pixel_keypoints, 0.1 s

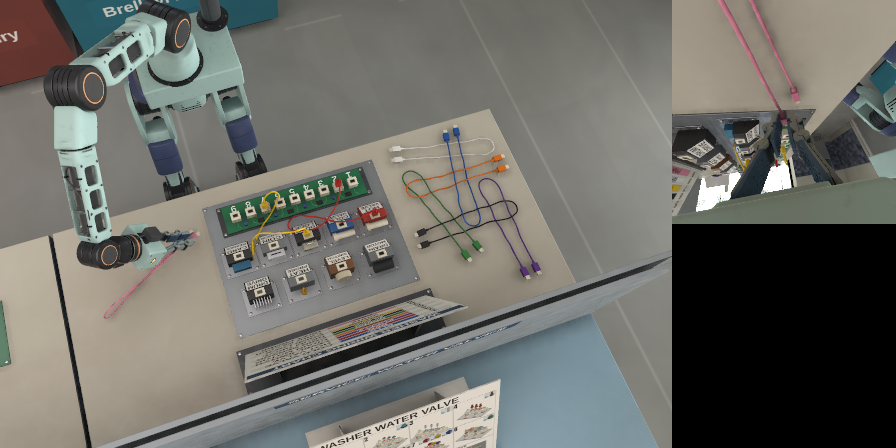R -392 40 1566, 45 -8 89, -65 -71 26, 11. Base. Camera 1550, 3 -37 -93

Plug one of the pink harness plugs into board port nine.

R319504464353510471348501469 B500500500
